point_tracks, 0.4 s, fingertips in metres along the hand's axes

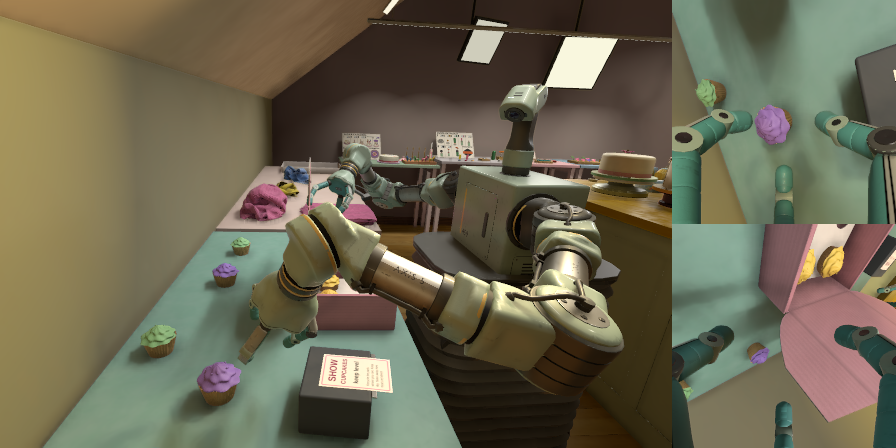R -26 -39 1076, -41 80 -45, -16 -54 -82, 100, tips 0 -58 146, 50 29 147, -50 29 147. L -114 179 567, -41 67 62, 91 30 29, 64, tips 0 40 147, 35 -20 147, -34 -20 147. Base. Camera 480, 4 -95 -30
0: (342.0, 180.9, 1.129)
1: (329.7, 221.1, 1.125)
2: (322.6, 198.4, 1.026)
3 thumb: (0.000, -0.058, 0.146)
4 index: (0.050, 0.029, 0.147)
5 middle: (-0.050, 0.029, 0.147)
10: (288.9, 294.1, 0.492)
11: (289.0, 340.0, 0.579)
12: (238.2, 329.2, 0.555)
13 thumb: (0.000, 0.040, 0.147)
14 index: (0.035, -0.020, 0.147)
15 middle: (-0.034, -0.020, 0.147)
base: (0.000, 0.000, 0.000)

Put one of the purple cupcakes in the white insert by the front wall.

0: (341.9, 181.0, 1.129)
1: (329.7, 221.2, 1.125)
2: (322.5, 198.5, 1.026)
4 index: (0.051, 0.029, 0.147)
5 middle: (-0.051, 0.029, 0.147)
10: (247.8, 327.3, 0.481)
11: (253.3, 359.8, 0.577)
12: (199.7, 354.3, 0.546)
15 middle: (-0.035, -0.020, 0.147)
